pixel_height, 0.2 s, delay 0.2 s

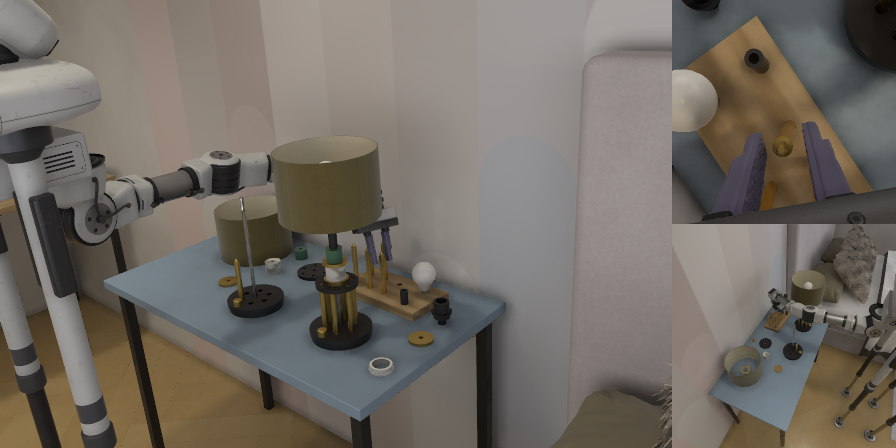R 58 682 1542, 12 95 -30, -93 0 -38, 30. Base. Camera 802, -3 35 94, 100 8 0

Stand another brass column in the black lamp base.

R381257120500500500470 B500500500
